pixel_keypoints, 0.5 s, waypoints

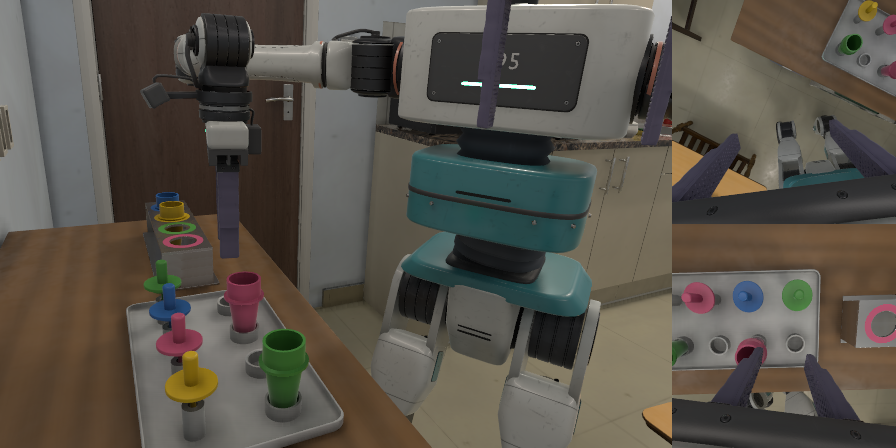R -151 22 667, -5 95 32, -27 -32 91, 60. L 209 -94 440, -5 95 31, -85 -20 48, 128. Base. Camera 367, 5 -95 -32

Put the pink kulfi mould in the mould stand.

R407409425412562424405528432 L752138500644336500818360500 B500500500
